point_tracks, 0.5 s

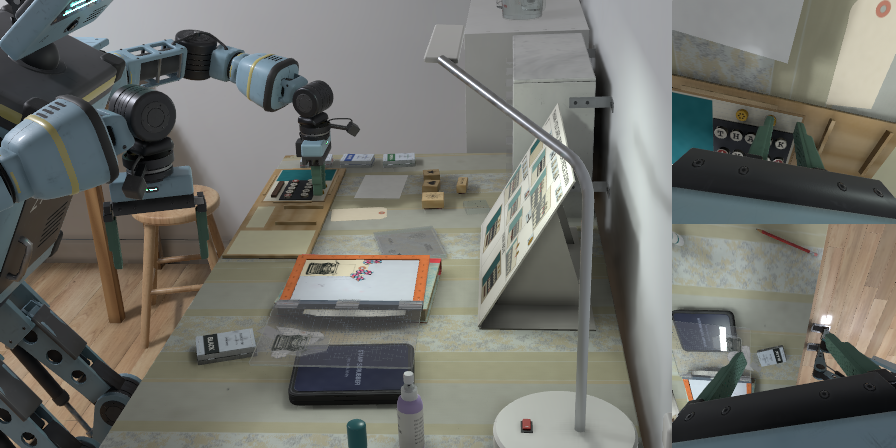R -249 43 1346, 5 92 38, -98 11 -14, 110. L -38 -85 2157, 6 91 40, -17 41 -90, 29. Base. Camera 808, -7 -92 -40
0: (149.6, 173.6, 1.300)
1: (205.8, 247.7, 1.355)
2: (113.9, 258.5, 1.337)
10: (314.8, 136.0, 2.109)
11: (316.5, 190.0, 2.135)
12: (320.4, 182.1, 2.179)
base: (0.000, 0.000, 0.000)

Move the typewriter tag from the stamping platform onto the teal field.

0: (149.7, 173.4, 1.300)
1: (206.1, 247.5, 1.355)
2: (114.0, 258.4, 1.337)
10: (314.4, 124.7, 2.051)
11: (314.3, 184.2, 2.057)
12: (321.8, 168.7, 2.142)
